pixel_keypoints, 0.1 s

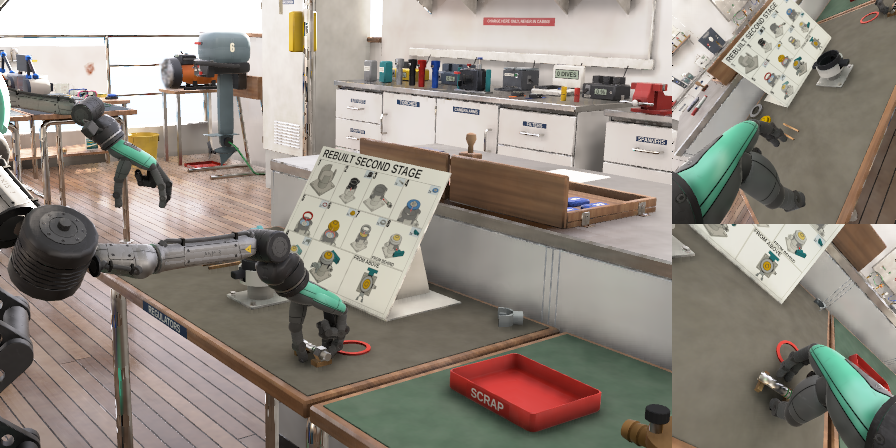R -33 208 1433, -1 98 21, 82 -12 57, 32, tips 15 22 124, 24 68 125, 7 70 125, -10 40 66, -21 39 60. L -424 -49 1896, -1 97 23, -100 1 -10, 79, tips 15 0 124, 24 -93 125, 6 -94 125, -10 -40 66, -21 -39 60. Base. Camera 545, 1 -97 -23

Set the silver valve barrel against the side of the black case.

R477578497465688498487680495t500505500i500497500m500495500r500500500l501500500 L304383500282465500330465500t500500500i500500500m500499500r500500500l500499499 B500500500
